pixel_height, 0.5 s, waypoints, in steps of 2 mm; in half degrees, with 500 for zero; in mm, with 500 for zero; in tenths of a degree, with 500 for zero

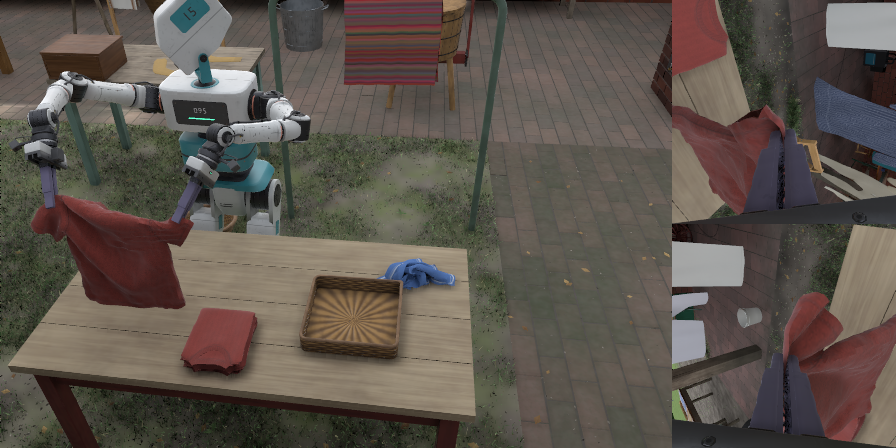R -823 898 1310, 19 65 -74, 10 74 67, 3. L -458 917 1256, -44 64 -63, -10 -73 -67, 3. Base. Camera 2106, -2 60 80, 100 3 0

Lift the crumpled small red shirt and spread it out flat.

R047230576484500502502 L174245567484500503502 B500500500
